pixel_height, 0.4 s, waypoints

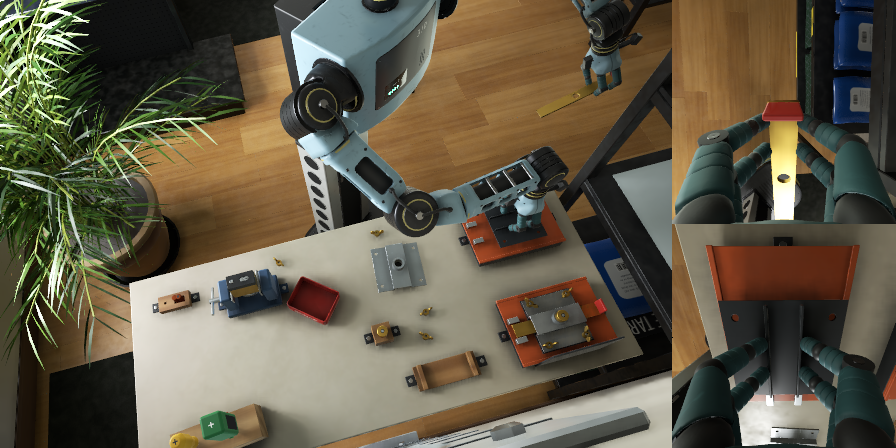R 377 1062 521, -1 100 -2, 25 -1 -97, 33, tips 19 -24 130, 19 25 131, -19 24 131, -19 -24 131. L 651 1013 893, 32 95 -2, 23 -10 -97, 24, tips 19 20 130, 19 -21 131, -19 -20 131, -19 20 131. Base. Camera 1138, -6 90 44, 100 7 0

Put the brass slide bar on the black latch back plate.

R513216071500500500485t500509498i500487496m500484495r500515495 L601082122501499500485t500489497i500520492m500520492r500482493
